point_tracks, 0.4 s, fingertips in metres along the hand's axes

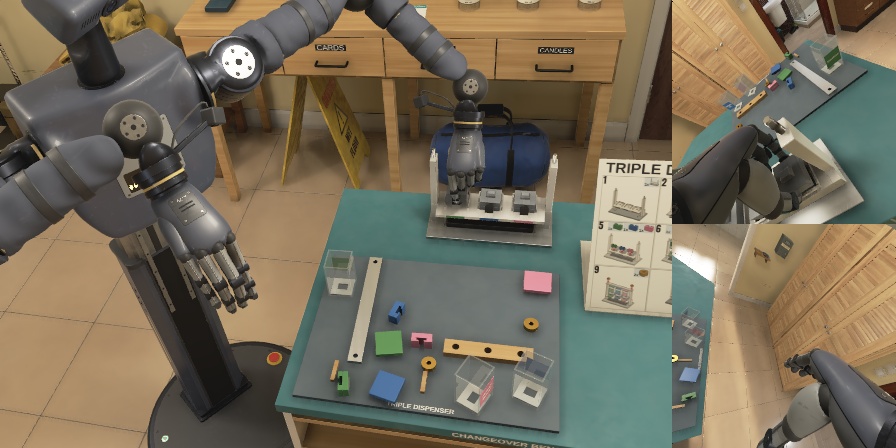R -152 63 937, 12 71 70, 63 49 -60, 96, tips 15 -12 123, 21 106 124, 4 106 125, -13 107 122, -28 104 102. L 265 -76 1500, 13 67 73, 22 -74 64, 30, tips 15 -15 124, 14 -77 125, 6 -45 63, -10 -43 56, -22 -42 51. Base. Camera 1123, -12 -71 -70
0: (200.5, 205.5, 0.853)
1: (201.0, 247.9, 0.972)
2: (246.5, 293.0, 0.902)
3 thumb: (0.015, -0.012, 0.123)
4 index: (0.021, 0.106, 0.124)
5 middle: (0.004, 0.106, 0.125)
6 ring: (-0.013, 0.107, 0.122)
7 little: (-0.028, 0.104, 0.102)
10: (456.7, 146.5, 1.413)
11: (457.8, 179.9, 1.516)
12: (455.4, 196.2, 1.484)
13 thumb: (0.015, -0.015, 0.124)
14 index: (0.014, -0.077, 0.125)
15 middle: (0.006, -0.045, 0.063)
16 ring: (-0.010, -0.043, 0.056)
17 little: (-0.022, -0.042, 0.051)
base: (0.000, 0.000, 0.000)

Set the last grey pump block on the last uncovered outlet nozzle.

0: (200.4, 205.6, 0.853)
1: (201.0, 248.0, 0.972)
2: (246.5, 293.1, 0.902)
10: (456.8, 147.9, 1.415)
11: (457.7, 184.1, 1.513)
12: (455.9, 195.3, 1.490)
13 thumb: (0.016, -0.033, 0.121)
14 index: (0.017, -0.059, 0.122)
15 middle: (0.006, -0.044, 0.063)
17 little: (-0.021, -0.042, 0.051)
